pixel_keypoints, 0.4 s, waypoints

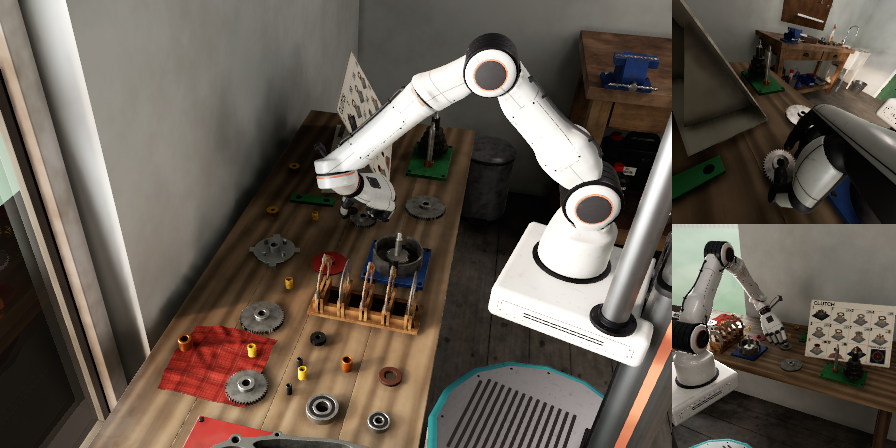R 72 -32 1692, -15 53 83, 91 -25 33, 19, tips 24 38 154, 24 95 157, 9 61 105, -14 57 94, -31 55 84. Base. Camera 1008, 1 -81 -59

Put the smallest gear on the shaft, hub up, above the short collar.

R535450511520490511530486510t500500500m500500500r500500500l501500500 B500500500
